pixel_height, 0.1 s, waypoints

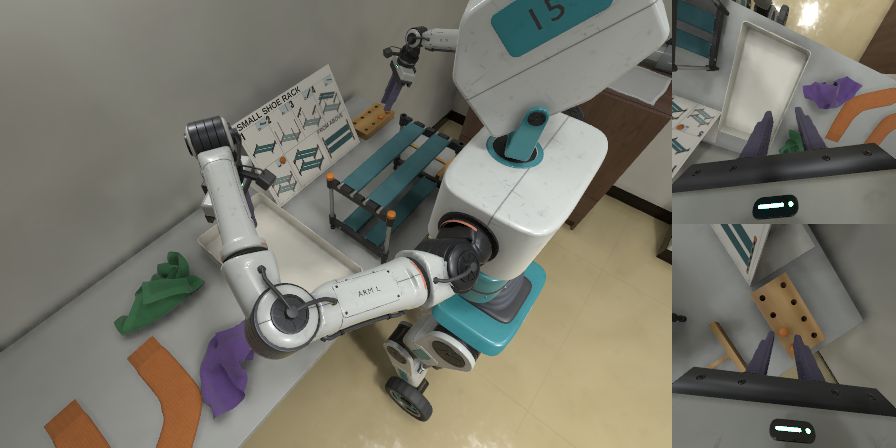R 174 867 1182, -31 95 -4, -14 0 99, 36. L -202 641 442, 0 100 1, -19 1 -98, 42. Base. Camera 960, -2 81 58, 100 2 0

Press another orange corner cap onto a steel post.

R384106079500499500500 L246231319 B500500500
